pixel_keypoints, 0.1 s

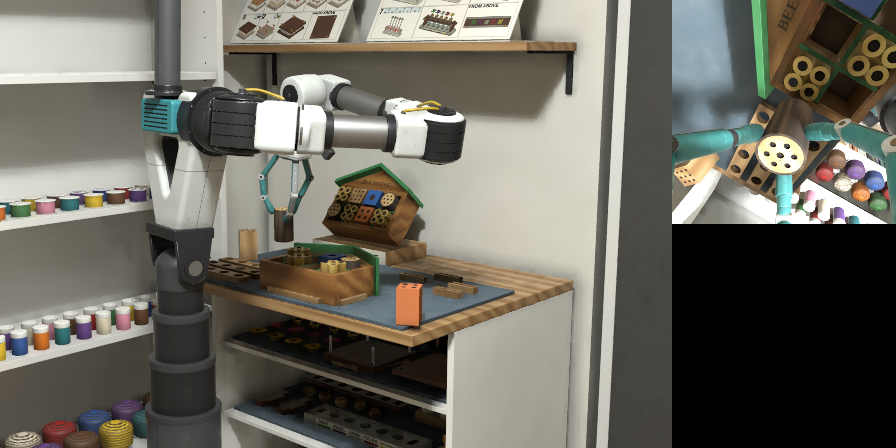R -120 -27 2177, -16 88 44, -71 21 -67, 41, tips 0 -27 199, 23 14 199, -24 14 199. Base. Camera 1370, 0 -98 -18

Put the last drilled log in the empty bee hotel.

R454418477453487475438493479t500511497i485491496m515492495 B500500500
